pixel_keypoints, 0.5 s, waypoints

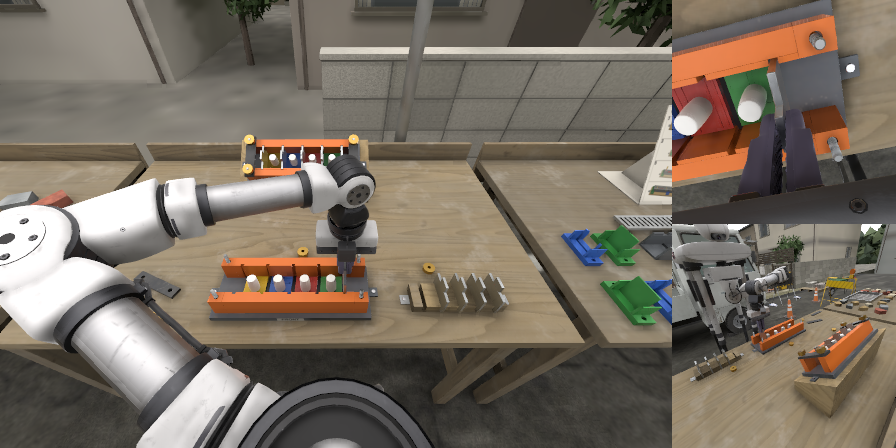R 19 92 564, 0 70 71, 100 1 0, 5. Base. Head 0 45. Camera 572, 0 -71 -71

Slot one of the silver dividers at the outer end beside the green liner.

R510512516503568513512568513 B500500500
